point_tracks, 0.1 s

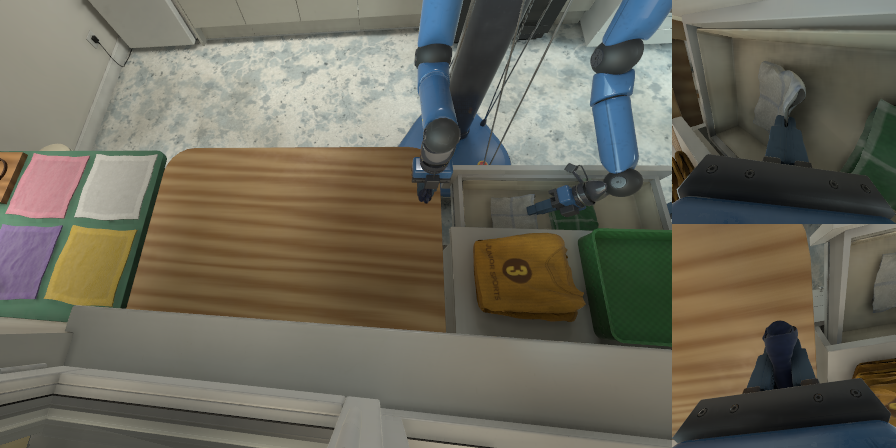R 256 -96 862, 11 44 89, 99 3 -14, 22. L 625 -42 959, -52 29 80, 85 27 45, 3. Base. Camera 1028, -12 -32 -94
0: (432.0, 163.6, 0.755)
1: (417.0, 189.3, 0.864)
2: (432.0, 189.6, 0.859)
10: (575.3, 196.1, 0.863)
11: (533.6, 210.9, 0.964)
12: (529.6, 208.9, 0.954)
base: (0.000, 0.000, 0.000)

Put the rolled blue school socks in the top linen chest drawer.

0: (436.5, 163.5, 0.754)
1: (421.3, 189.3, 0.863)
2: (435.7, 189.6, 0.858)
10: (578.9, 198.3, 0.872)
11: (536.1, 212.3, 0.971)
12: (532.9, 210.5, 0.961)
